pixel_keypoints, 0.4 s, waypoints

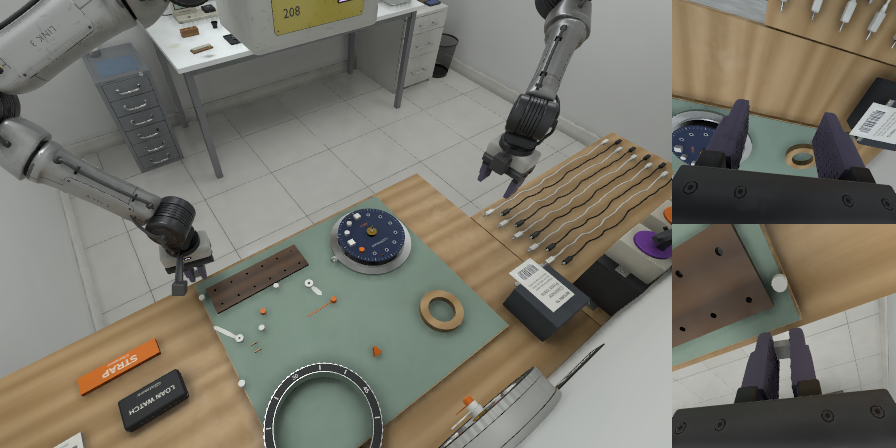R -315 107 811, -2 64 76, -93 26 -24, 14. L 374 -96 826, -2 64 77, 63 60 -49, 60. Base. Camera 756, 2 -64 -77

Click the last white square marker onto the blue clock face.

R383490488401540488391543492 L681373500 B500500500
